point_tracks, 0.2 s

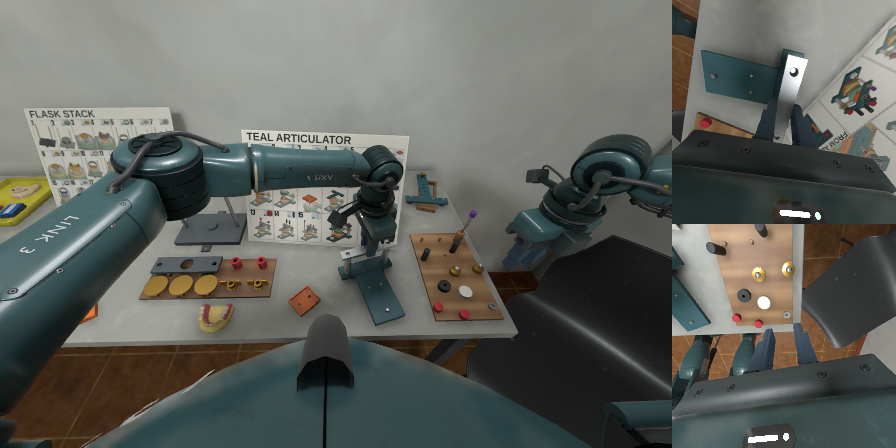R 342 69 458, 0 69 73, 98 -15 14, 27. L 74 52 559, 0 69 72, -31 -69 66, 20. Base. Head -2 47. Camera 533, 0 -69 -73
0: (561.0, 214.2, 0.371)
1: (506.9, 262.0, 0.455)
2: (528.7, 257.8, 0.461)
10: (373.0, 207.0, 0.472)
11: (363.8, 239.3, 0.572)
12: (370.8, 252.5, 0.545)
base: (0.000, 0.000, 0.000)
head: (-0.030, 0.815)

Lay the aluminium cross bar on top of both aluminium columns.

0: (561.1, 214.1, 0.371)
1: (507.0, 262.0, 0.455)
2: (528.7, 257.8, 0.461)
10: (372.4, 209.6, 0.475)
11: (365.3, 244.5, 0.569)
12: (368.7, 251.0, 0.556)
